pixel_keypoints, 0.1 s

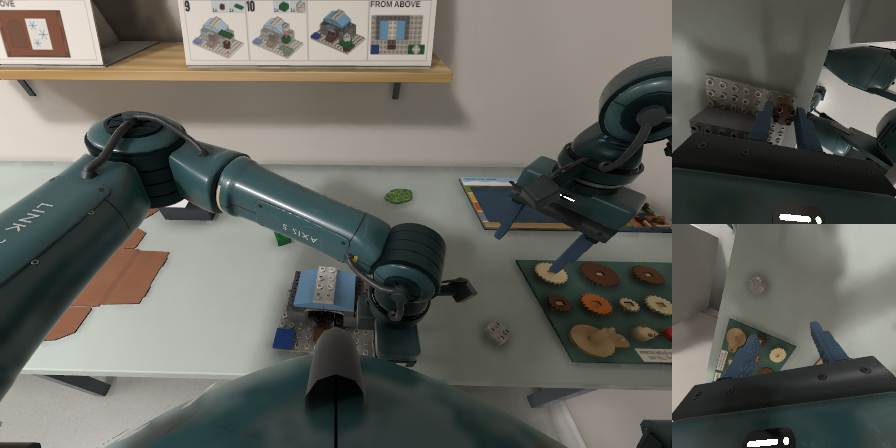R 288 33 386, 2 70 72, -62 -55 55, 71. L 73 184 404, 0 70 71, -6 71 -70, 30. Base. Head 0 46. Camera 455, 0 -70 -72

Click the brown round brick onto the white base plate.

R744433500 L557623515546687539545666486 B500500500
